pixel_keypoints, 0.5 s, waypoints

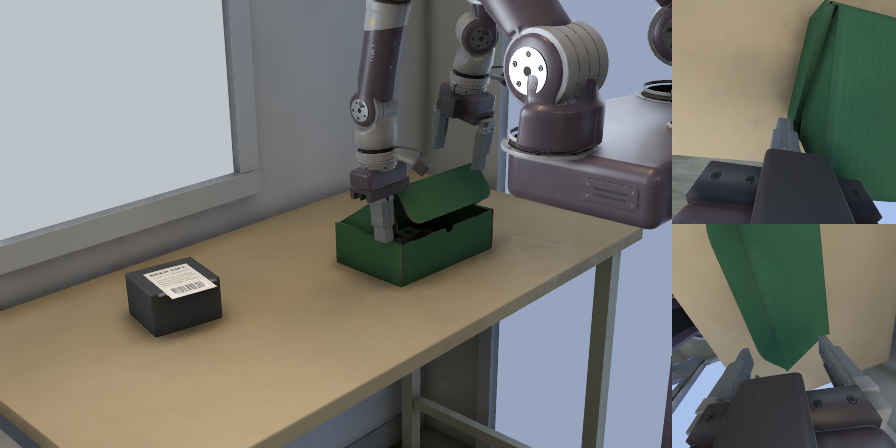R 223 -131 1618, -8 88 47, -62 -41 67, 94. L 82 17 1519, 9 94 33, 73 -29 62, 0. Base. Camera 1426, -3 -94 -35

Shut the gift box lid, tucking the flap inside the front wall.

R615352498629462499581424497 L541414500 B500500500
